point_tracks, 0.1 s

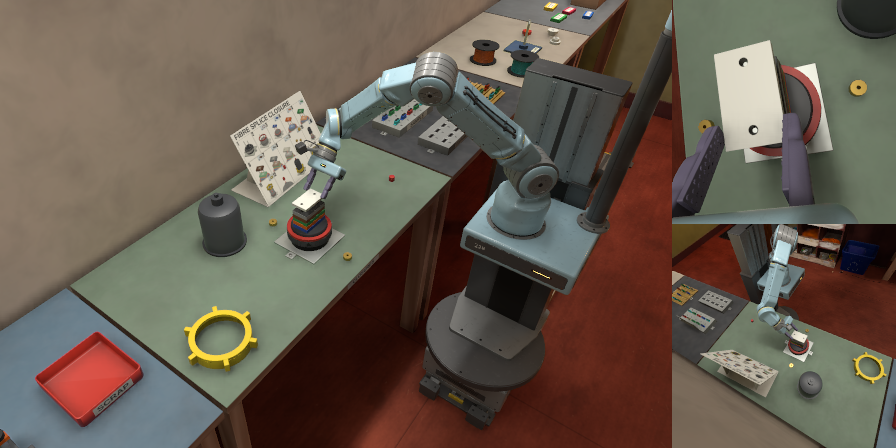R -75 -103 1456, -43 90 4, -80 -40 45, 49. Camera 1040, 0 -75 -66
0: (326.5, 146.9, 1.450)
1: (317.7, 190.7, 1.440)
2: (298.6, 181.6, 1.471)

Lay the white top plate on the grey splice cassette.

0: (326.6, 148.0, 1.454)
1: (316.6, 191.1, 1.445)
2: (299.8, 183.1, 1.473)
